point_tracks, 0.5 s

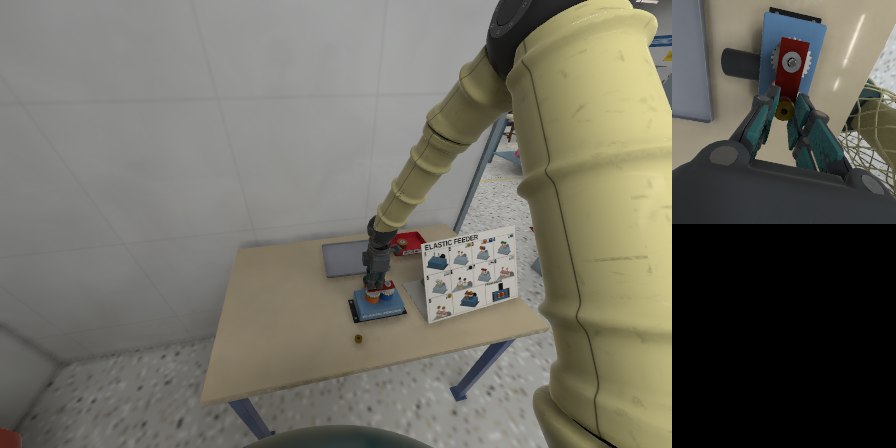R 135 200 786, 0 81 59, 7 59 -81, 22. Camera 785, 0 -81 -59
0: (377.1, 255.2, 0.715)
1: (372.1, 275.4, 0.803)
2: (374.6, 284.8, 0.769)

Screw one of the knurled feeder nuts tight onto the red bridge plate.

0: (376.7, 255.5, 0.717)
1: (371.7, 274.3, 0.809)
2: (374.5, 286.5, 0.765)
